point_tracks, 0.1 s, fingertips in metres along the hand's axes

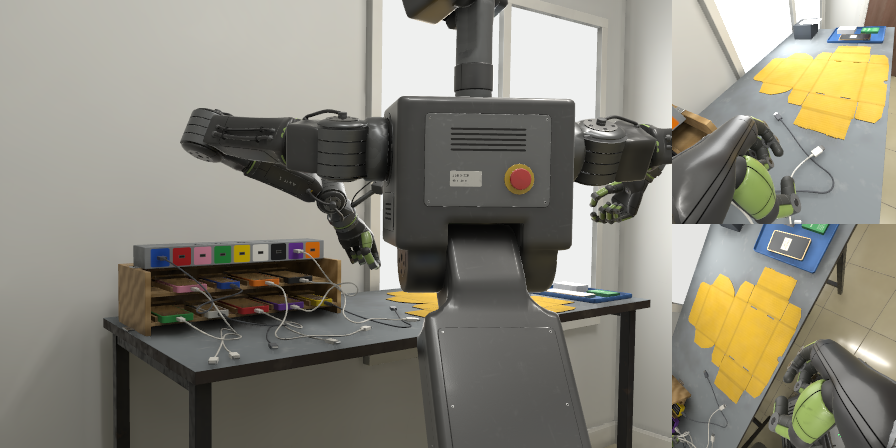R 616 -30 1572, -91 41 -8, 29 74 60, 8, tips 17 30 107, 18 64 108, 6 44 74, -10 40 66, -21 39 59. L 97 106 1496, 40 91 -4, -16 3 -99, 15, tips 17 -26 107, 17 -68 108, 6 -43 74, -10 -40 66, -21 -39 60. Base. Camera 303, 1 -100 -5
0: (632.1, 190.6, 1.581)
1: (588.7, 206.3, 1.563)
2: (589.3, 215.2, 1.581)
3 thumb: (0.017, 0.030, 0.107)
4 index: (0.018, 0.064, 0.108)
5 middle: (0.006, 0.044, 0.074)
6 ring: (-0.010, 0.040, 0.066)
7 little: (-0.021, 0.039, 0.059)
10: (356.0, 221.6, 1.500)
11: (376.4, 269.8, 1.479)
12: (377.8, 268.3, 1.513)
13 thumb: (0.017, -0.026, 0.107)
14 index: (0.017, -0.068, 0.108)
15 middle: (0.006, -0.043, 0.074)
16 ring: (-0.010, -0.040, 0.066)
17 little: (-0.021, -0.039, 0.060)
base: (0.000, 0.000, 0.000)

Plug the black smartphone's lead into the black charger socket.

0: (632.1, 190.4, 1.581)
1: (588.7, 206.2, 1.563)
2: (589.3, 215.1, 1.581)
4 index: (0.018, 0.063, 0.108)
5 middle: (0.006, 0.044, 0.075)
10: (359.4, 223.3, 1.503)
11: (379.4, 271.3, 1.475)
12: (382.8, 269.7, 1.509)
13 thumb: (0.017, -0.025, 0.107)
14 index: (0.018, -0.067, 0.108)
15 middle: (0.006, -0.043, 0.075)
16 ring: (-0.010, -0.040, 0.065)
17 little: (-0.022, -0.039, 0.059)
